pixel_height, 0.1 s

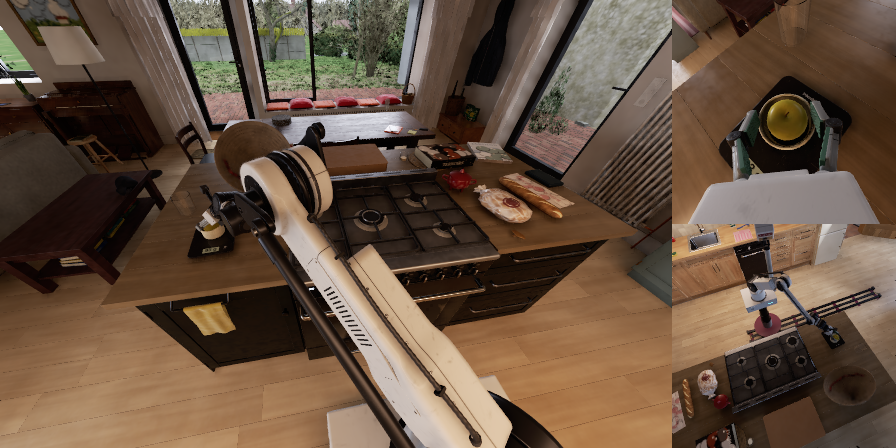R -521 613 695, -66 66 37, 49 0 87, 76. Base. Head -10 42. Camera 694, 0 67 74, 100 0 0

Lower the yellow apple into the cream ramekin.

R208220082 B500500500
